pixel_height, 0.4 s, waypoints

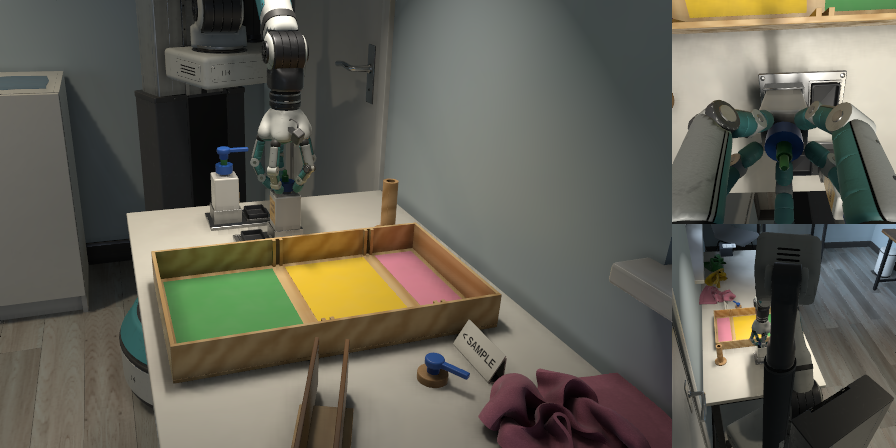R -86 414 1195, 0 100 0, -80 1 60, 43, tips 0 -30 146, 28 -9 147, 17 24 146, -17 24 146, -28 -9 146. Base. Camera 543, 1 39 92, 100 -3 0

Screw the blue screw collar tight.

R284181130500402500501t500500500i499500500m500500500r500500500l501500500
